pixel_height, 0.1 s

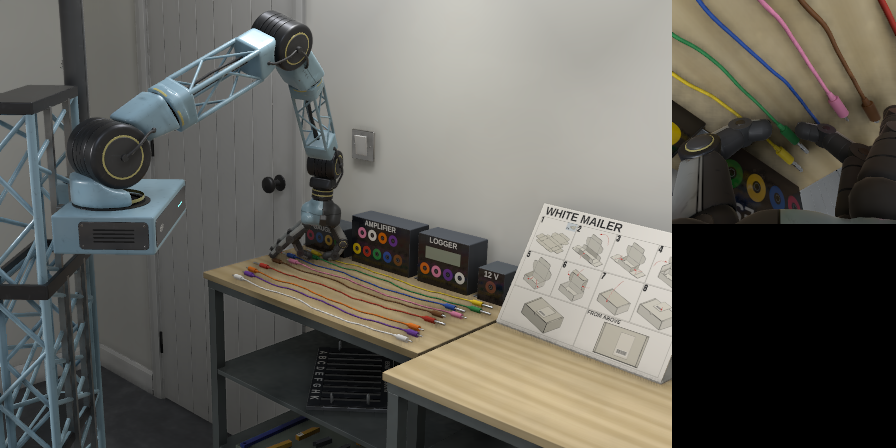R -47 751 2389, -8 100 0, -100 -8 -2, 27, tips 0 -27 158, 30 125 157, 0 24 160, -30 125 157. Base. Camera 757, 0 26 97, 100 -1 0

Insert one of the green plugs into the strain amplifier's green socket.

R315258005500492502492t500503500i500500500m500495500r500500500 B500500500
